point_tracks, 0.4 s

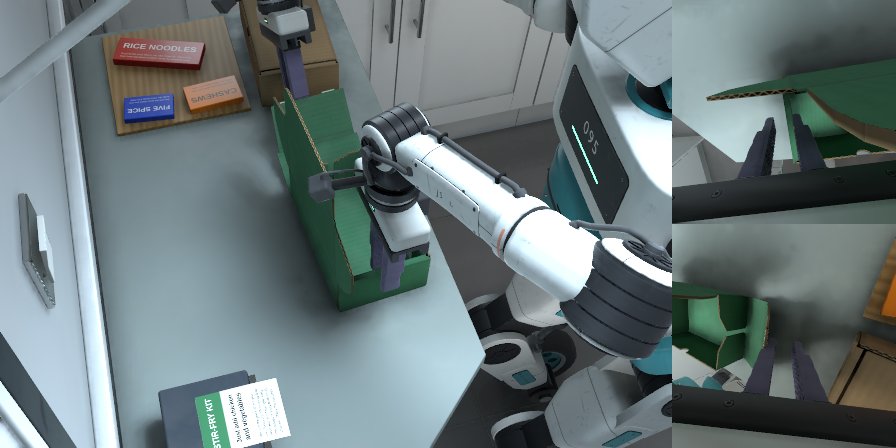R -55 -174 1316, 17 89 43, -31 -37 88, 23. L 65 62 1107, 0 60 80, -33 -76 56, 25. Base. Camera 1931, 0 -59 -81
0: (284.8, 36.6, 1.265)
1: (303.8, 115.3, 1.297)
2: (296.4, 108.5, 1.335)
10: (388.8, 215.0, 1.011)
11: (377.8, 256.8, 1.120)
12: (390.4, 283.9, 1.094)
base: (0.000, 0.000, 0.000)

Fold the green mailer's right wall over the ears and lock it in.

0: (296.0, 37.5, 1.199)
1: (319.7, 125.3, 1.218)
2: (300.6, 105.1, 1.298)
10: (383.0, 209.9, 1.027)
11: (376.3, 258.4, 1.131)
12: (388.9, 283.7, 1.102)
